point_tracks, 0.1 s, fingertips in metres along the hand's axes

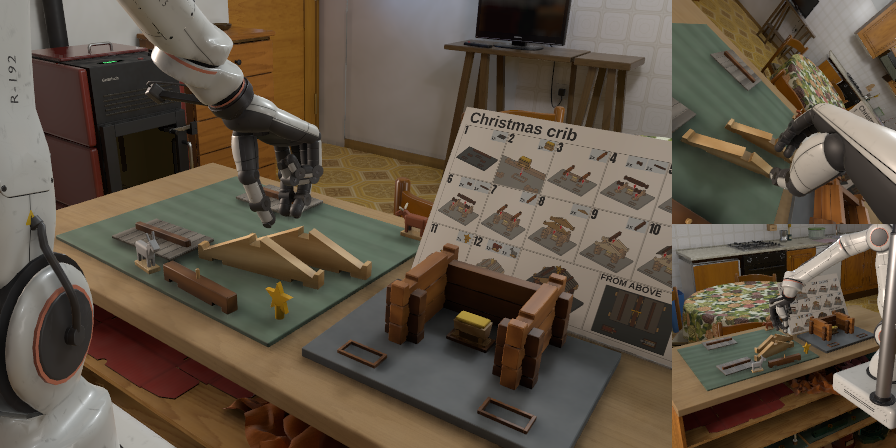R -90 -23 995, 12 95 30, 60 -31 74, 29, tips 22 41 177, 34 91 178, 9 92 178, -14 57 94, -30 55 85. Base. Camera 502, 1 -92 -39
0: (266.7, 133.0, 0.960)
1: (267.6, 212.9, 0.977)
2: (288.5, 203.8, 1.013)
3 thumb: (0.022, 0.041, 0.177)
4 index: (0.034, 0.091, 0.178)
5 middle: (0.009, 0.092, 0.178)
6 ring: (-0.014, 0.057, 0.094)
7 little: (-0.030, 0.055, 0.085)
base: (0.000, 0.000, 0.000)

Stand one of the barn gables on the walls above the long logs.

0: (247.7, 141.0, 0.983)
1: (251.5, 218.8, 1.001)
2: (269.4, 208.8, 1.041)
3 thumb: (0.021, 0.041, 0.177)
